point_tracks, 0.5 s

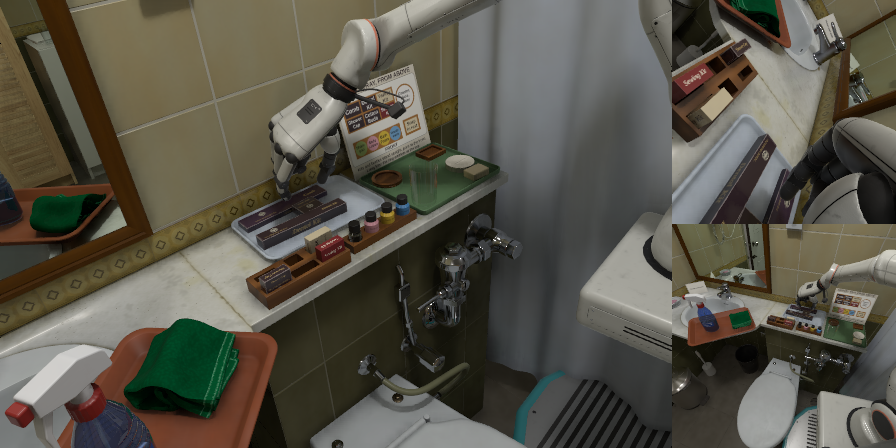R -63 -79 1040, -9 62 78, -81 42 -42, 39, tips 22 24 176, 21 108 178, 9 62 105, -14 57 94, -30 55 85. Base. Camera 577, -12 -83 -55
0: (306.1, 138.2, 0.946)
1: (315.8, 177.6, 1.052)
2: (290.8, 189.1, 1.027)
3: (0.022, 0.024, 0.176)
4: (0.021, 0.108, 0.178)
5: (0.009, 0.062, 0.105)
6: (-0.014, 0.057, 0.094)
7: (-0.030, 0.055, 0.085)
base: (0.000, 0.000, 0.000)

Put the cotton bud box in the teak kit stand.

0: (300.0, 139.3, 0.992)
1: (313.5, 182.6, 1.088)
2: (289.7, 193.9, 1.061)
3: (0.021, 0.024, 0.176)
6: (-0.014, 0.057, 0.093)
7: (-0.030, 0.056, 0.084)
